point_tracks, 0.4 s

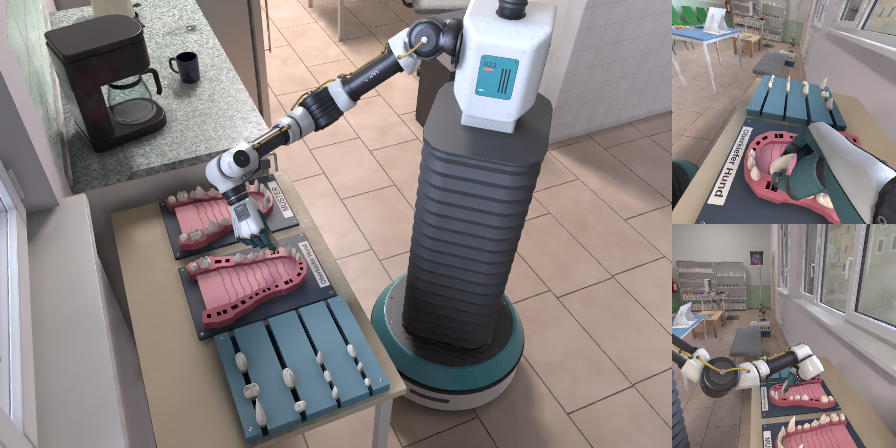R -165 49 1516, 43 61 67, 16 67 -72, 5, tips 15 33 124, 15 61 125, 7 45 63, -10 43 56, -22 42 51. Base. Camera 1145, 0 -72 -69
0: (246.0, 213.1, 1.436)
1: (270.5, 238.6, 1.525)
2: (271.3, 245.5, 1.507)
3: (0.015, 0.033, 0.124)
4: (0.015, 0.061, 0.125)
5: (0.007, 0.045, 0.063)
6: (-0.010, 0.043, 0.056)
7: (-0.022, 0.042, 0.051)
base: (0.000, 0.000, 0.000)

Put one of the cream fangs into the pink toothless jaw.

0: (246.8, 212.7, 1.450)
1: (270.8, 238.0, 1.539)
2: (271.9, 243.3, 1.525)
3: (0.015, 0.041, 0.122)
4: (0.017, 0.053, 0.123)
7: (-0.021, 0.042, 0.051)
